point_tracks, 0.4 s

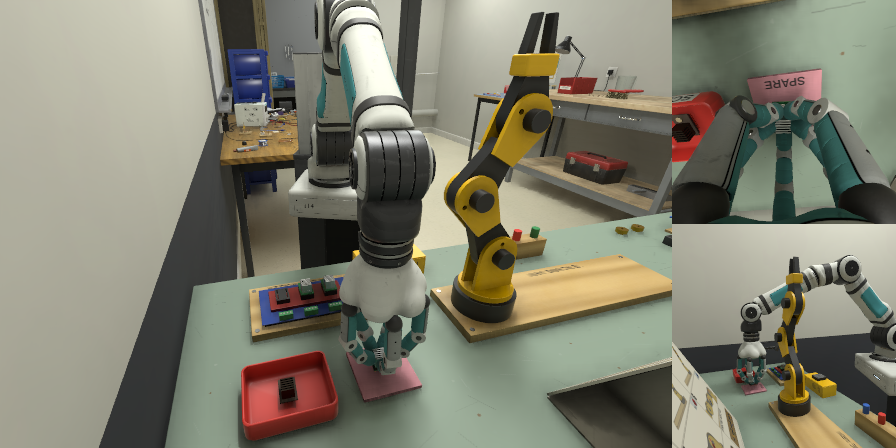R 58 169 450, 1 90 44, 69 31 -66, 14, tips 0 -14 146, 12 -5 146, 8 10 146, -10 14 146, -14 -5 146. Base. Camera 1188, -1 -90 -44
0: (383.2, 275.1, 0.397)
1: (369.4, 343.4, 0.461)
2: (389.0, 357.4, 0.439)
3: (0.000, -0.014, 0.146)
4: (0.012, -0.005, 0.146)
5: (0.008, 0.010, 0.146)
6: (-0.010, 0.014, 0.146)
7: (-0.014, -0.005, 0.146)
base: (0.000, 0.000, 0.000)

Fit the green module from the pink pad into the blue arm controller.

0: (353.3, 226.9, 0.402)
1: (346.8, 303.4, 0.461)
2: (357.9, 310.2, 0.449)
3: (0.000, -0.004, 0.141)
4: (-0.002, 0.002, 0.138)
5: (-0.001, -0.001, 0.138)
6: (-0.001, 0.001, 0.138)
7: (0.000, 0.000, 0.137)
